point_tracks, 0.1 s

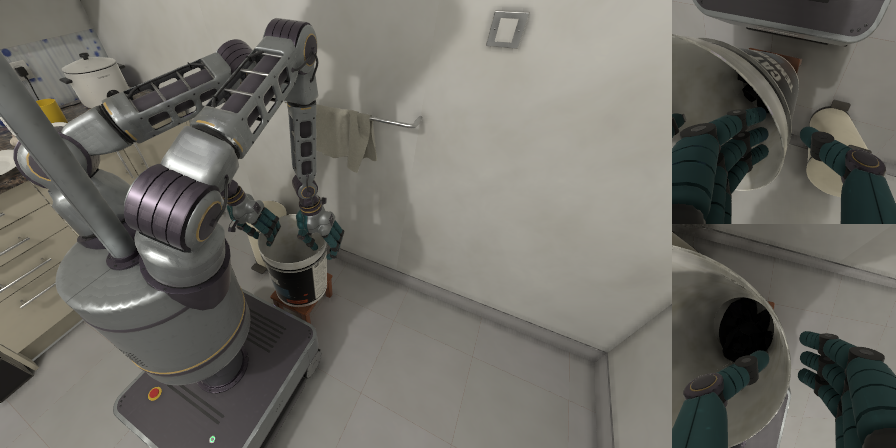R -56 100 1332, 15 68 72, 94 12 -31, 53, tips 0 -40 231, 37 38 234, 0 41 234, -37 38 234. L -330 50 1403, 30 64 71, -91 -3 41, 54, tips 0 43 231, 37 -42 234, 0 -40 234, -37 -41 234. Camera 1507, -4 -72 -69
0: (316.6, 227.6, 1.246)
1: (314.2, 244.9, 1.344)
2: (329.9, 247.3, 1.321)
3: (0.000, -0.040, 0.231)
4: (0.037, 0.038, 0.234)
5: (0.000, 0.041, 0.234)
6: (-0.037, 0.038, 0.234)
10: (249.6, 216.7, 1.318)
11: (256.0, 233.7, 1.418)
12: (269.2, 234.3, 1.388)
13: (0.000, 0.043, 0.231)
14: (0.037, -0.042, 0.234)
15: (0.000, -0.040, 0.234)
16: (-0.037, -0.041, 0.234)

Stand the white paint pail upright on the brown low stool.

0: (316.4, 221.7, 1.225)
1: (313.2, 239.7, 1.323)
2: (330.1, 242.3, 1.299)
3: (0.000, -0.044, 0.231)
4: (0.037, 0.041, 0.234)
5: (0.000, 0.042, 0.234)
6: (-0.037, 0.040, 0.234)
10: (248.5, 210.9, 1.296)
11: (254.0, 228.8, 1.396)
12: (268.0, 229.7, 1.366)
13: (0.000, 0.044, 0.231)
15: (0.000, -0.041, 0.234)
